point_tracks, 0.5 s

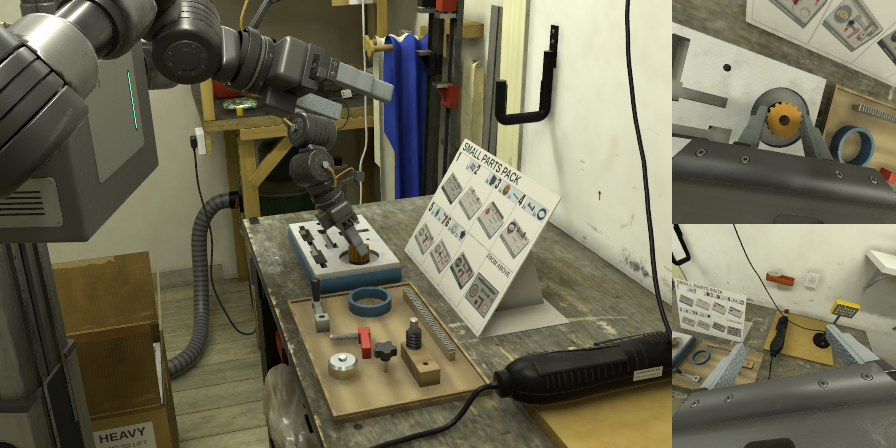R 22 -145 851, 86 24 45, 47 -3 -88, 110. L 49 51 1596, 48 81 32, 28 20 -94, 45. Camera 722, -4 -92 -38
0: (261.7, 65.9, 0.797)
1: (328.4, 109.6, 0.908)
2: (382.9, 89.6, 0.794)
10: (330.8, 201.2, 1.557)
11: (361.6, 249.4, 1.565)
12: (352.4, 242.5, 1.627)

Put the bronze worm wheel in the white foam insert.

0: (261.3, 66.0, 0.797)
1: (328.1, 109.7, 0.908)
2: (382.5, 89.6, 0.793)
10: (331.8, 205.6, 1.554)
11: (360.8, 253.3, 1.575)
12: (352.9, 245.6, 1.626)
